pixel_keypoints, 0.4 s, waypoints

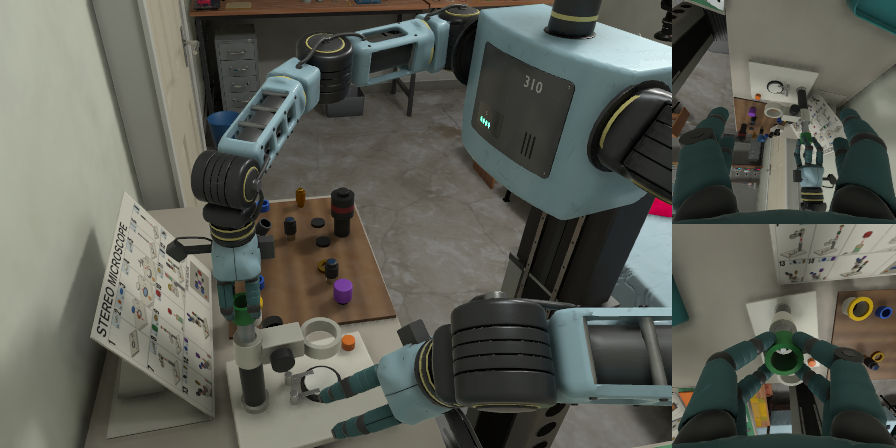R -141 121 760, -2 80 60, -15 -60 79, 15, tips 19 -15 130, 19 16 131, -19 16 130, -19 -16 131. L 58 178 546, -26 39 88, -89 26 -38, 112, tips 19 66 131, 19 -66 131, -19 -66 131, -19 66 131. Base. Camera 811, 1 -81 -59

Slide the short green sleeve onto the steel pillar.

R400535509408633516408618500t499512495i500477489m500478490r501523489 L600722500 B500500500
